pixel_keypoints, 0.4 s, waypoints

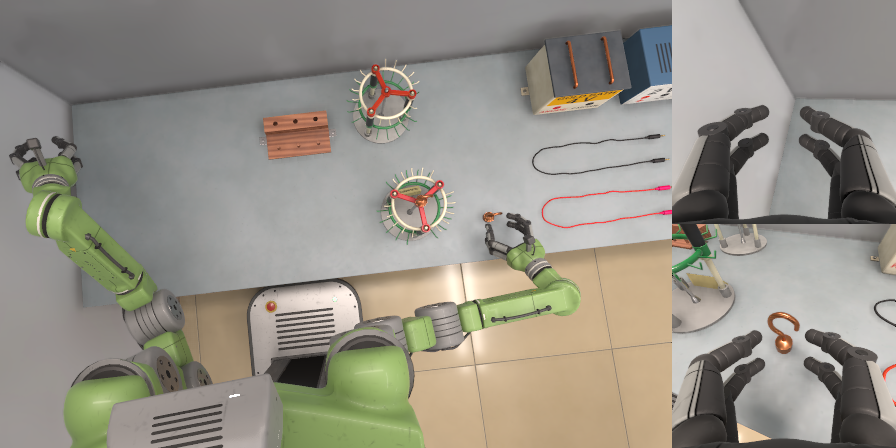R 446 8 1285, -34 -65 68, 90 -44 3, 48, tips 18 -32 147, 18 32 147, -18 32 147, -18 -32 147. L -608 -151 990, -49 -55 68, 87 -28 40, 34, tips 18 25 147, 18 -25 147, -18 -26 146, -18 27 146. Base. Camera 1345, -2 -11 -99

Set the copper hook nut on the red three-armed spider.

R685543507647506507671488507t500500500i500500500m500500500r500500500 L215432500223388499198395501t500499500i500501500m500500500r500500500 B500500500
